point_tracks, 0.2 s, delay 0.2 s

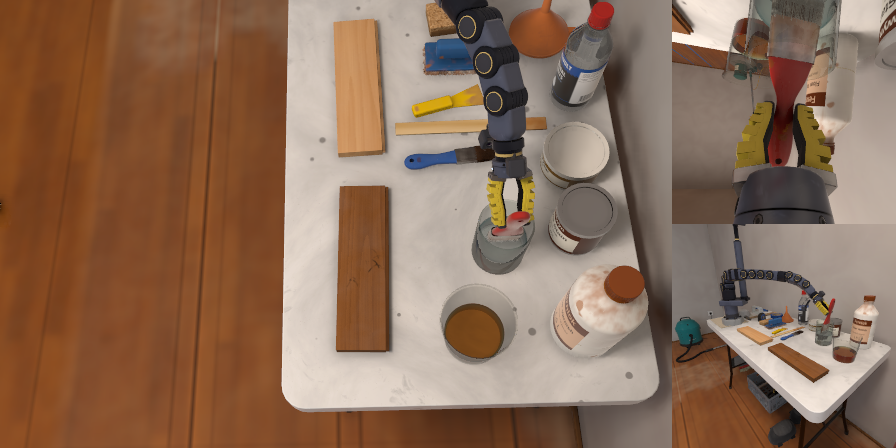R 265 -14 1047, 13 95 29, 99 -13 -2, 17. Camera 1902, -9 -38 -92
0: (506.8, 134.7, 1.012)
1: (498.8, 214.9, 1.048)
2: (523.7, 211.8, 1.047)

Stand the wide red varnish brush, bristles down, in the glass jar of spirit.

0: (503.3, 144.4, 1.017)
1: (501.6, 222.2, 1.058)
2: (520.5, 218.6, 1.058)
